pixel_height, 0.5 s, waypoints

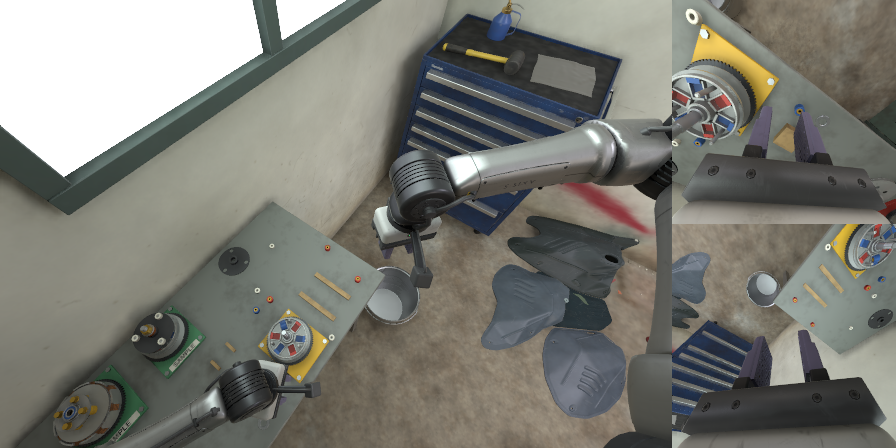R 113 477 244, -1 100 0, -97 0 -25, 35. L -127 736 19, 16 99 5, -19 8 -98, 30. Base. Head -24 59. Camera 825, 0 85 52, 100 0 0

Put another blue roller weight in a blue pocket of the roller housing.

R395244347 L281403045501519534500 B500500500
